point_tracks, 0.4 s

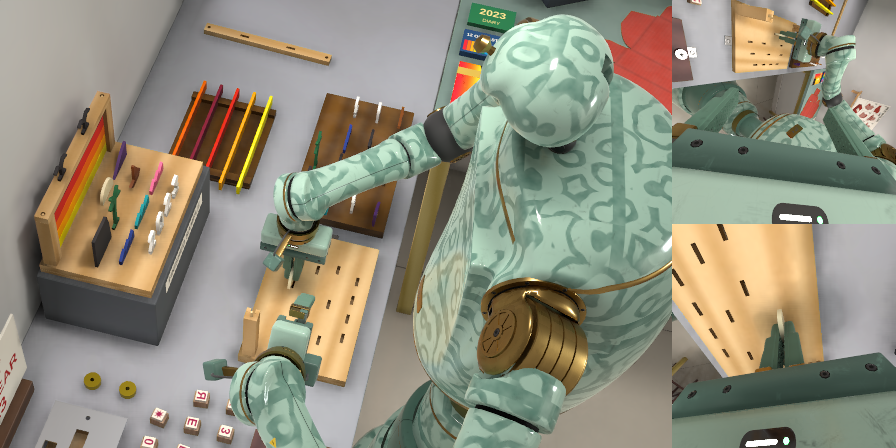R -74 82 1930, -9 60 79, -97 -24 7, 4. L -54 161 1545, 13 -20 97, 22 -95 -23, 110. Base. Camera 1628, 9 -60 -80
0: (296.2, 229.0, 1.835)
1: (298.6, 272.2, 1.929)
2: (285.2, 268.9, 1.931)
10: (280.2, 368.5, 1.429)
11: (306.2, 295.9, 1.530)
12: (285.9, 382.9, 1.560)
base: (0.000, 0.000, 0.000)

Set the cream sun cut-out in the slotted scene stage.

0: (297.3, 230.4, 1.839)
1: (298.6, 273.1, 1.934)
2: (287.2, 270.3, 1.936)
10: (280.3, 368.4, 1.429)
11: (306.3, 295.8, 1.530)
12: (285.9, 382.9, 1.560)
